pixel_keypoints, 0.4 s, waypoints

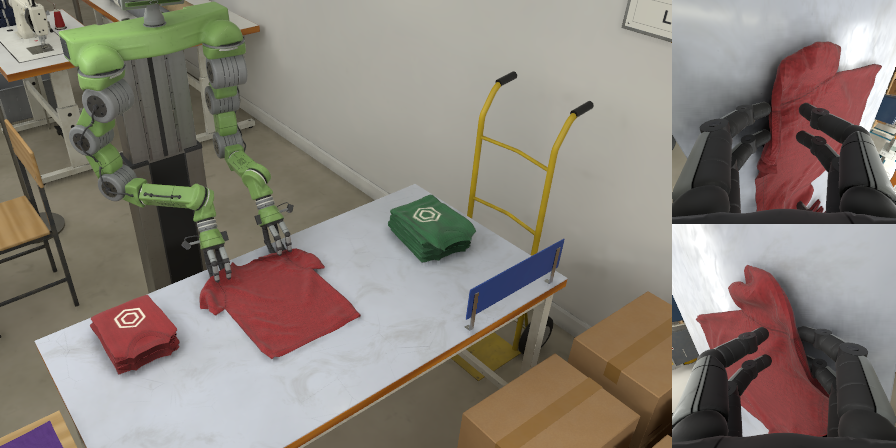R -357 163 2040, 26 96 0, -35 10 93, 31, tips 18 -24 146, 18 23 146, -18 23 146, -18 -23 146. L -179 87 2149, 32 95 2, 42 -12 -90, 31, tips 19 24 147, 18 -23 147, -18 -23 147, -18 23 146. Base. Camera 1322, -1 -82 -57

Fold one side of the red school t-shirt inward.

R370507499380563513377561508t500502500i500500500m500500500r500500500 L429473500441526513435524508t500499500i500500500m500500500r500500500 B500500500
